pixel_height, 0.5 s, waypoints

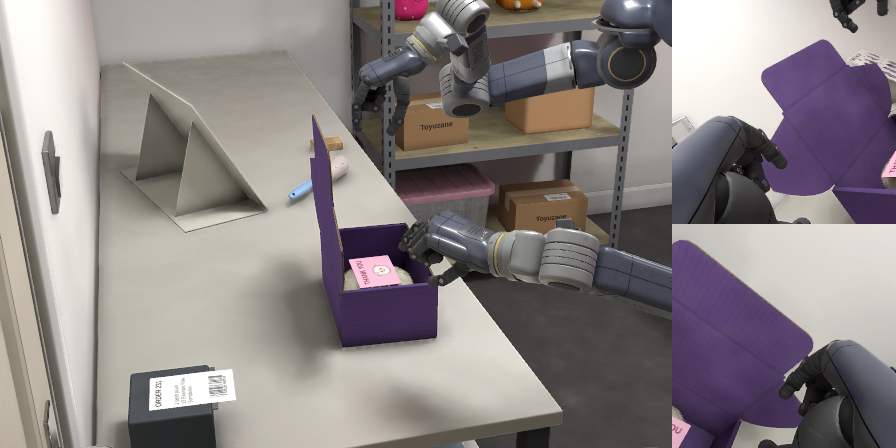R 51 492 1478, -19 98 -3, -97 -19 -14, 25, tips 15 19 124, 15 74 125, 6 44 74, -10 40 66, -21 39 60. L 104 601 1179, -54 73 42, 60 69 -41, 31, tips 15 -17 125, 16 -82 126, 6 -43 75, -10 -40 66, -21 -39 60. Base. Camera 792, -1 41 91, 100 3 0

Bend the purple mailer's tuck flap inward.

R345100357499500506493t500503500i500496500m500500501r500501500l501500500 L409262196533490477487t500490499i500514499m500500498r500499498l500500499
